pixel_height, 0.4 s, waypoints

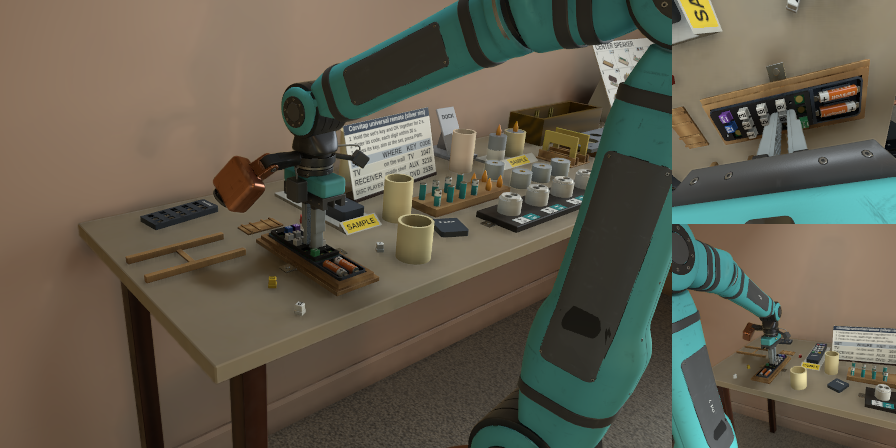R -26 428 936, 0 100 0, 62 -1 -79, 10. Camera 470, 1 39 92, 100 -3 0

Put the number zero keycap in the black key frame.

R312234048500501500515
